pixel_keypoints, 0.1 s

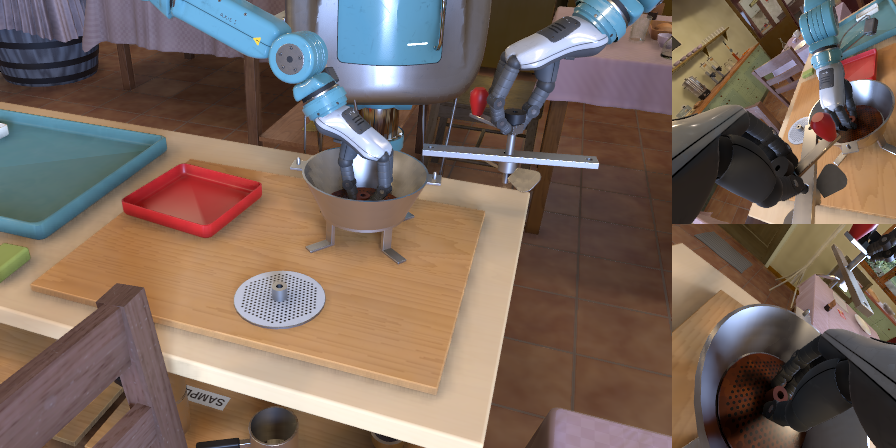R 41 -42 931, -3 85 52, 86 29 -43, 14, tips 15 31 125, 21 61 125, 4 58 126. L 223 -132 793, -18 83 53, 93 -4 37, 12, tips 15 -33 124, 21 -58 125, 4 -60 125. Base. Camera 521, 2 -86 -52

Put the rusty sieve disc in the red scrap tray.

R530344500521455497532460504t501504498i500498500m500499499 L706202499679343497667342502t501490497i499506498m500505498
